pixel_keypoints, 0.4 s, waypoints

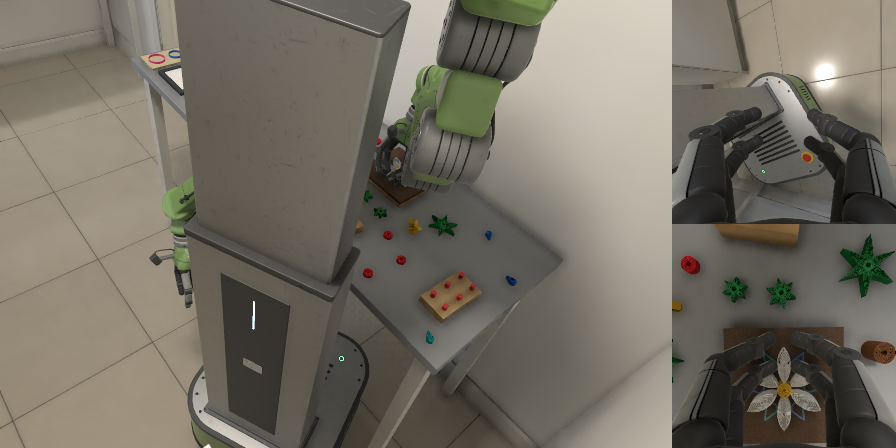R 137 -132 1258, -38 77 51, -65 -61 44, 15, tips 18 -16 146, 18 15 146, -18 15 146, -18 -16 146. L -378 186 1281, -3 92 39, -49 -35 80, 50, tips 18 33 147, 18 -33 147, -18 -33 147, -18 33 147. Base. Camera 1630, 13 -67 -73

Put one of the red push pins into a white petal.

R573360498558427497546413499t500498501i500503501m500503501r500498501 L352543500352594502359615497t500500500i500500500m500500500r500500500 B500500500
